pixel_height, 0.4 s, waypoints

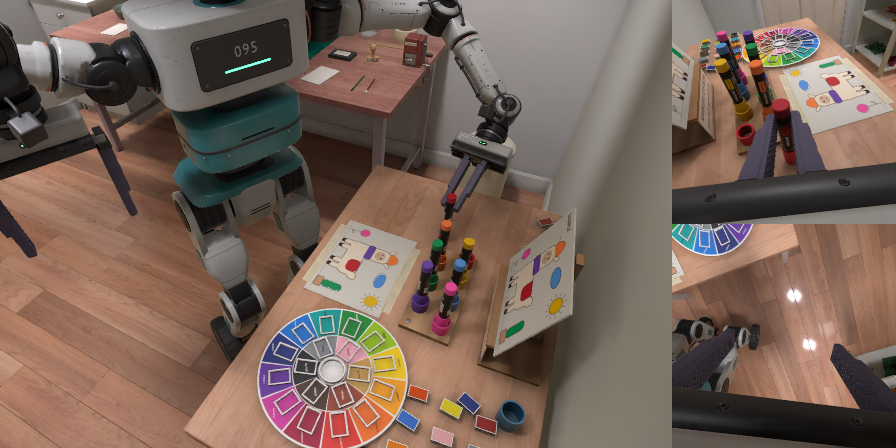R -379 422 439, 0 100 0, -81 0 -59, 128. L 247 644 721, -53 50 -68, -79 0 61, 19. Base. Camera 759, -2 70 72, 100 2 0

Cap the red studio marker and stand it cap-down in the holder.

R081225337500500500500 L449211087505500496481 B500500500
